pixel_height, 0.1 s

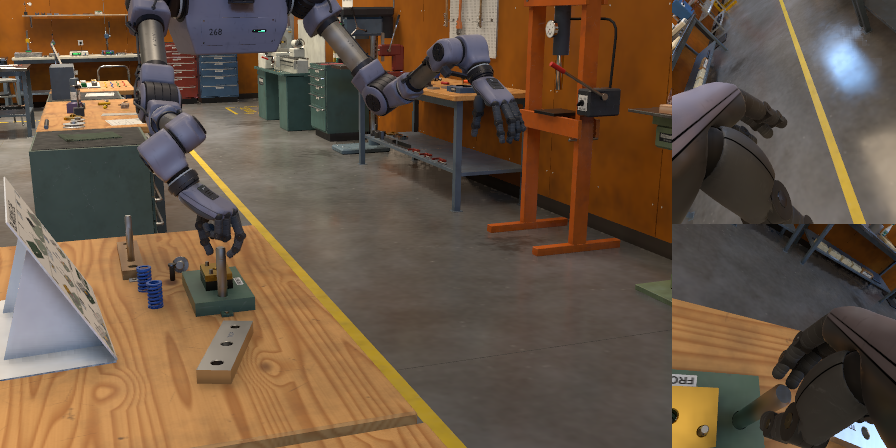R -236 446 1563, 2 100 1, 98 -1 -22, 31, tips 15 24 124, 23 70 126, 5 70 126, -11 40 66, -27 38 59. L 364 279 1941, 0 100 0, -48 0 88, 96, tips 15 12 123, 26 -105 124, 5 -106 125, -16 -106 122, -40 -102 103. Base. Camera 571, 0 25 97, 100 1 0

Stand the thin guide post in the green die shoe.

R217235152500504500499t500499500i500500500m500499500r500500500l500500500 L489134293 B500500500
